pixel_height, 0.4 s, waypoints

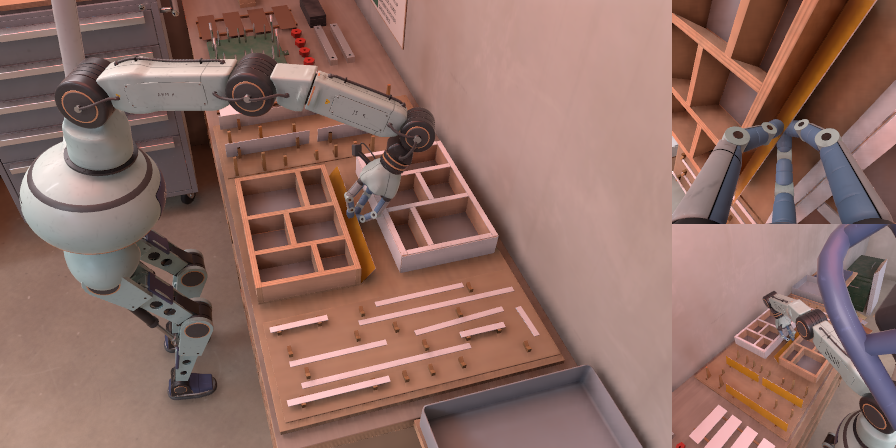R 39 1026 1026, -50 86 -12, 83 51 20, 0, tips 0 -9 146, 6 4 147, -7 5 146. Base. Camera 1079, 0 72 70, 100 0 0

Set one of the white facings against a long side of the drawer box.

R354214048500500499514t500491501i508504500m494503500 B500500500
